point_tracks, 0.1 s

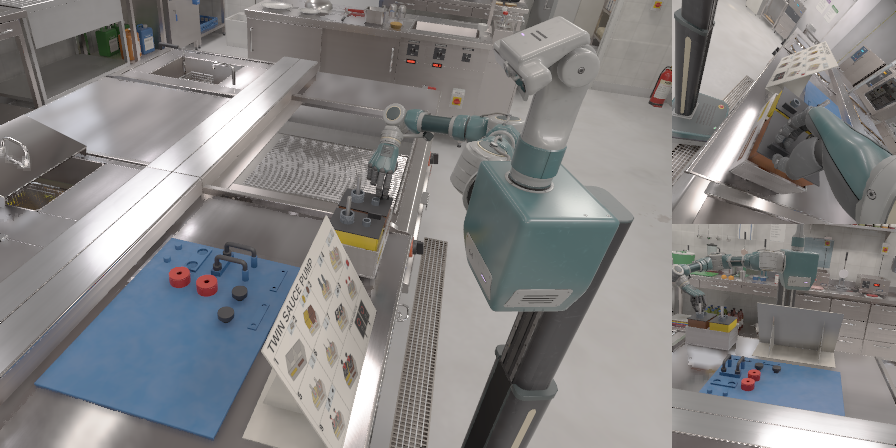R 140 -93 1448, -13 88 45, -28 41 -87, 17, tips 15 31 124, 24 63 125, 6 63 125, -10 40 66, -22 40 59. Base. Camera 892, 8 -82 -57
0: (389.9, 152.9, 1.393)
1: (383.7, 189.2, 1.463)
2: (381.2, 193.6, 1.432)
3: (0.015, 0.031, 0.124)
4: (0.024, 0.063, 0.125)
5: (0.006, 0.063, 0.125)
6: (-0.010, 0.040, 0.066)
7: (-0.022, 0.040, 0.059)
base: (0.000, 0.000, 0.000)

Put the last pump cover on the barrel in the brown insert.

0: (390.6, 142.6, 1.372)
1: (384.6, 179.3, 1.448)
2: (381.2, 184.9, 1.406)
3: (0.015, 0.024, 0.125)
4: (0.024, 0.070, 0.125)
5: (0.006, 0.071, 0.126)
7: (-0.021, 0.039, 0.060)
